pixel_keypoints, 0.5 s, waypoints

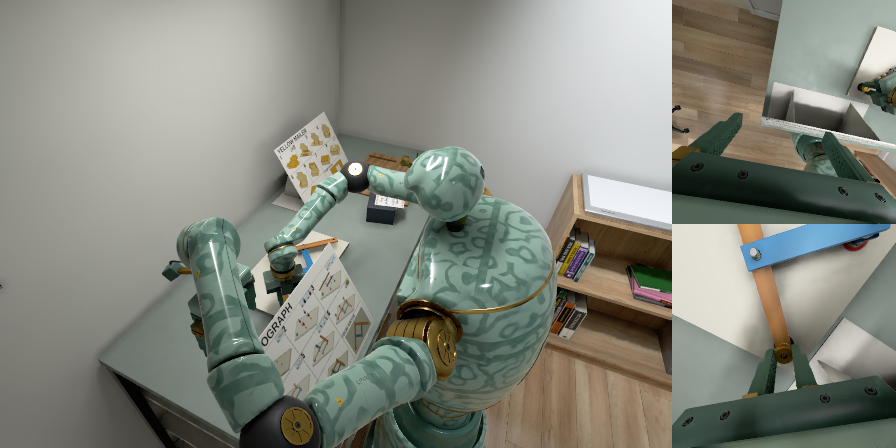R -148 230 1116, -1 78 63, 95 -19 25, 22. L -197 194 701, -1 78 63, 43 -57 71, 110. Base. Camera 937, 1 -78 -63

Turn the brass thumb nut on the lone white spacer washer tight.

R447571499446608512454617487 L384587500 B500500500
